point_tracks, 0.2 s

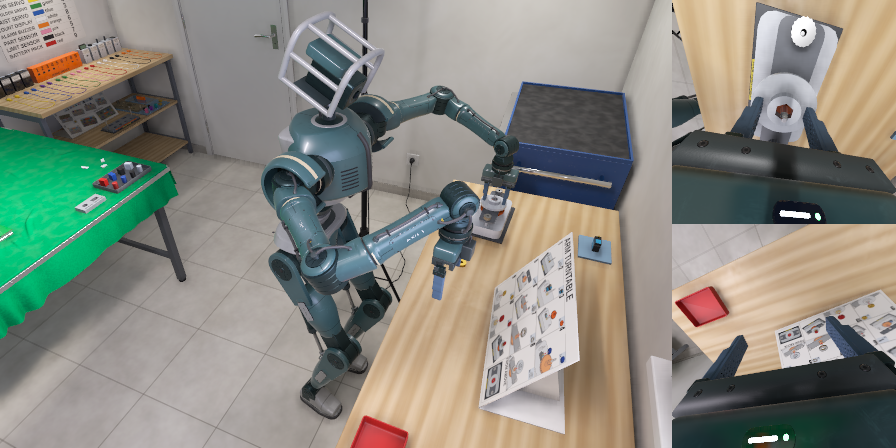R 249 118 1016, 3 79 61, 51 -54 67, 110. L 563 -90 1607, 3 78 62, 88 27 -39, 57. Base. Camera 1037, -3 -79 -61
0: (452.8, 234.4, 0.942)
1: (435.5, 294.5, 0.972)
2: (455.9, 258.6, 1.059)
10: (500.2, 168.7, 1.532)
11: (504.7, 200.5, 1.592)
12: (482.7, 195.0, 1.622)
base: (0.000, 0.000, 0.000)

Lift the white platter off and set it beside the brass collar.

10: (500.2, 168.7, 1.532)
11: (501.3, 199.6, 1.596)
12: (486.0, 195.8, 1.617)
